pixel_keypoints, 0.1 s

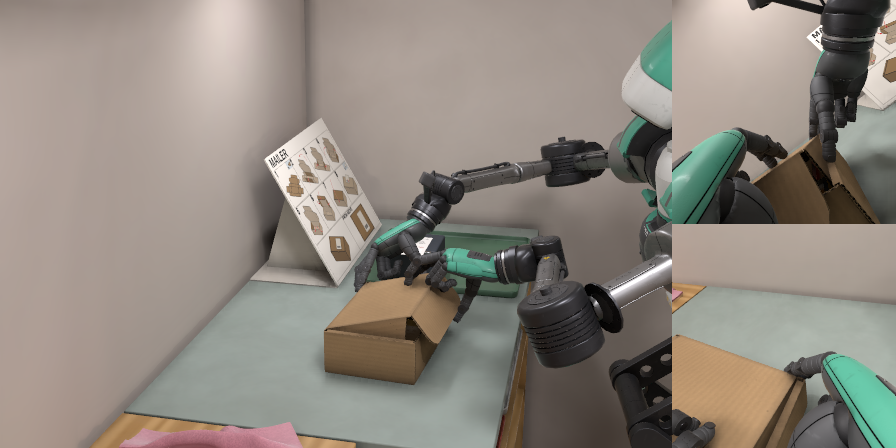R 105 115 1797, 1 92 -40, -97 10 21, 96, tips 16 -11 123, 24 109 123, 7 108 125, -10 40 66, -22 39 60. L 173 127 1720, -56 71 42, 77 64 -6, 92, tips 15 10 123, 23 -99 126, 6 -96 126, -10 -40 66, -22 -39 59. Base. Camera 736, -1 -95 -31

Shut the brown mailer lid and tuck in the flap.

R553506500585591501527599500t494504500i500494502m499498501r500500500l500500500 L631525500612623501569572501t500496501i500497499m500504500r500500501l500500500 B500500500
